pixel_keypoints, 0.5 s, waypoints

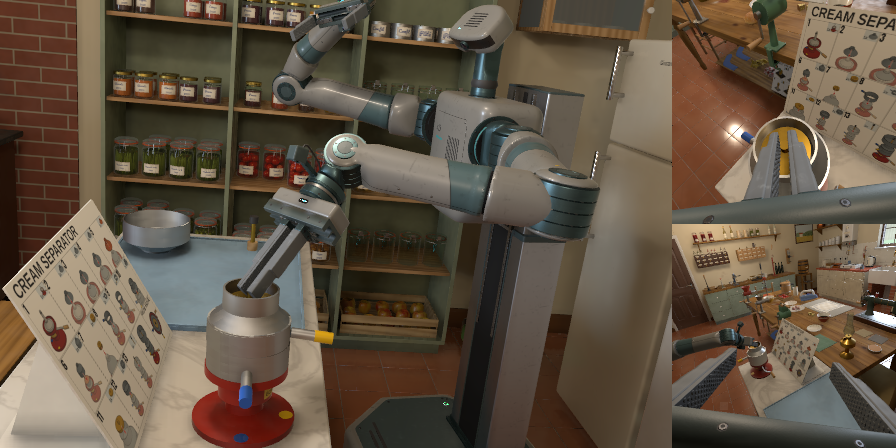R -37 -455 1548, -38 53 -76, -88 5 48, 128. L -124 94 985, -55 76 -35, -74 -25 63, 11. Base. Camera 601, 9 -96 -28

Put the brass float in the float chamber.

R503187500511199500457217500 L462502500407587503425600496 B500500500
